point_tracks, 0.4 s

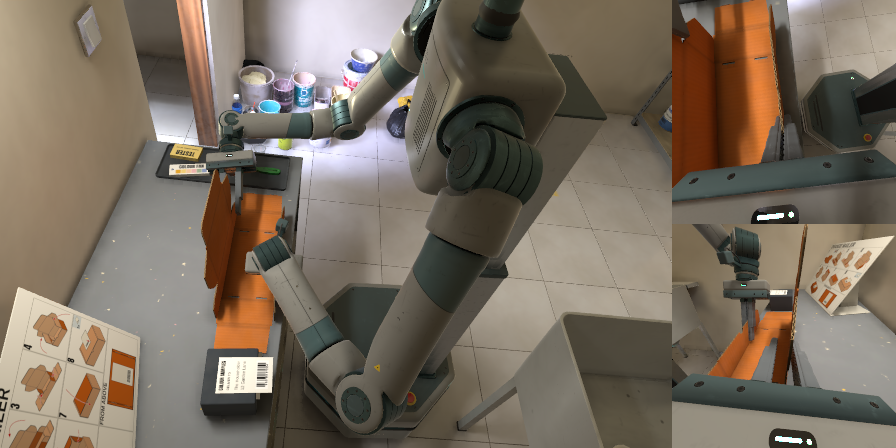R -278 -36 1181, 8 94 -33, -100 8 0, 25. L -158 128 1170, -10 23 97, 99 7 9, 2. Base. Camera 1012, 12 -64 -76
0: (230.5, 168.9, 1.220)
1: (238.7, 208.8, 1.180)
2: (222.1, 210.2, 1.181)
10: (273.8, 265.1, 1.054)
11: (279.5, 271.8, 1.171)
12: (270.9, 271.3, 1.169)
base: (0.000, 0.000, 0.000)

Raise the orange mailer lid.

0: (234.8, 177.3, 1.232)
1: (240.0, 220.7, 1.231)
2: (226.9, 220.3, 1.228)
10: (273.3, 266.2, 1.060)
11: (278.3, 272.7, 1.177)
12: (270.7, 272.3, 1.175)
